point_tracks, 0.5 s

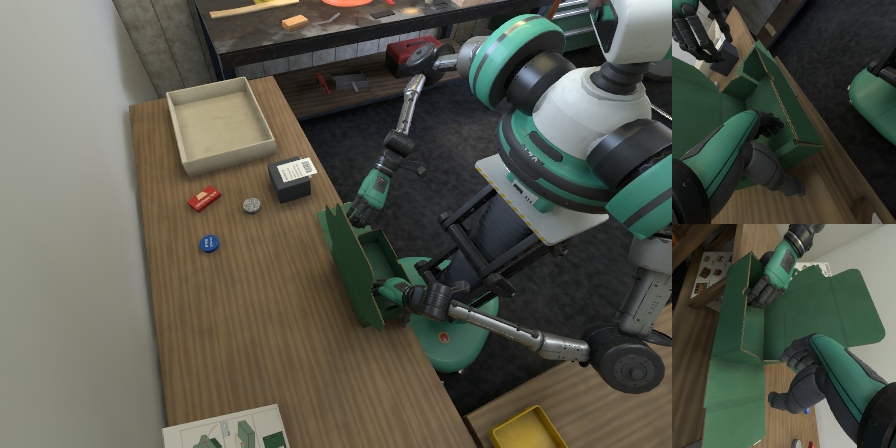R 67 -24 929, -50 53 69, -13 74 -66, 50, tips 15 14 125, 21 79 125, 4 79 125, -12 80 121, -28 82 109. L 153 220 876, -11 70 71, 42 68 -60, 92, tips 15 5 124, 20 -103 124, 3 -100 125, -13 -100 121, -28 -100 105. Base. Camera 867, 3 -56 -83
0: (384.0, 189.2, 0.846)
1: (359.5, 205.9, 0.952)
2: (357.5, 223.7, 0.905)
3: (0.015, 0.014, 0.125)
4: (0.021, 0.079, 0.125)
5: (0.004, 0.079, 0.125)
6: (-0.012, 0.080, 0.121)
7: (-0.028, 0.082, 0.109)
10: (403.8, 279.6, 0.791)
11: (403.7, 323.6, 0.842)
12: (381.7, 288.7, 0.910)
13: (0.015, 0.005, 0.124)
14: (0.020, -0.103, 0.124)
15: (0.003, -0.100, 0.125)
16: (-0.013, -0.100, 0.121)
17: (-0.028, -0.100, 0.105)
base: (0.000, 0.000, 0.000)

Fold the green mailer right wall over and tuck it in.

0: (382.8, 178.6, 0.863)
1: (367.5, 199.1, 0.975)
2: (358.2, 212.7, 0.928)
7: (-0.027, 0.081, 0.109)
10: (403.2, 286.5, 0.806)
11: (404.0, 329.2, 0.854)
12: (383.9, 298.9, 0.919)
13: (0.015, 0.006, 0.124)
14: (0.022, -0.094, 0.127)
15: (0.004, -0.098, 0.125)
base: (0.000, 0.000, -0.001)
